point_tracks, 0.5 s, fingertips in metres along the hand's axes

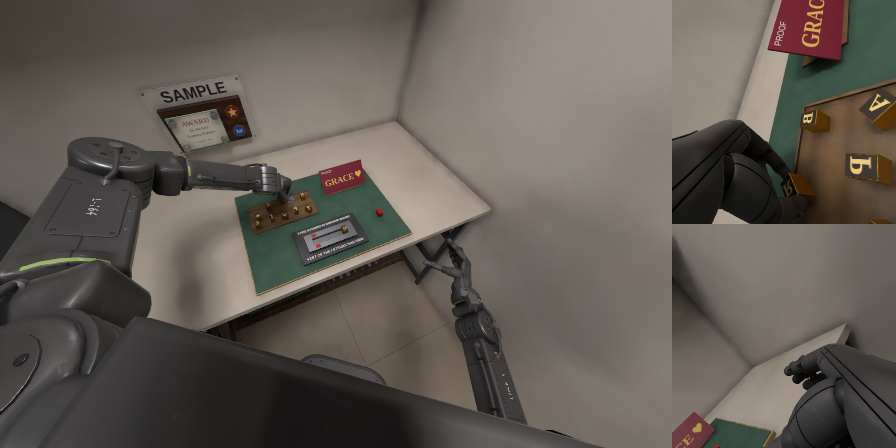R 287 79 624, -62 -57 54, 78 -54 31, 81, tips 13 -10 103, 18 89 104, 3 90 105, -11 90 102, -24 88 86. L -185 -95 793, -23 50 83, -33 76 -55, 9, tips 13 -23 104, 13 -53 105, 6 -37 59, -8 -33 53, -18 -33 48. Base. Camera 627, 0 -59 -81
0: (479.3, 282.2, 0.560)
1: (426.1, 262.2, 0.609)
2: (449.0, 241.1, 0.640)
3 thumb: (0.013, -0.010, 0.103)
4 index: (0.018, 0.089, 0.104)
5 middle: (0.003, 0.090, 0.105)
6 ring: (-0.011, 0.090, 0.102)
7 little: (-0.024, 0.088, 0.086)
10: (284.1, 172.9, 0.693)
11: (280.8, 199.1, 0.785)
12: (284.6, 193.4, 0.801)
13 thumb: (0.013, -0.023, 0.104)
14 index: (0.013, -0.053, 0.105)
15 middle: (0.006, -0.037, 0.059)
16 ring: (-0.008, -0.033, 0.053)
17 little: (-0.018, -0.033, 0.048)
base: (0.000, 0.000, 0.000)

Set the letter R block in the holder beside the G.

0: (479.2, 282.3, 0.560)
1: (426.0, 262.2, 0.608)
2: (449.0, 241.1, 0.640)
10: (287.9, 170.1, 0.648)
11: (285.4, 195.1, 0.748)
12: (289.7, 191.7, 0.757)
13 thumb: (0.014, -0.034, 0.101)
14 index: (0.014, -0.043, 0.102)
15 middle: (0.006, -0.037, 0.055)
16 ring: (-0.008, -0.033, 0.050)
17 little: (-0.017, -0.033, 0.045)
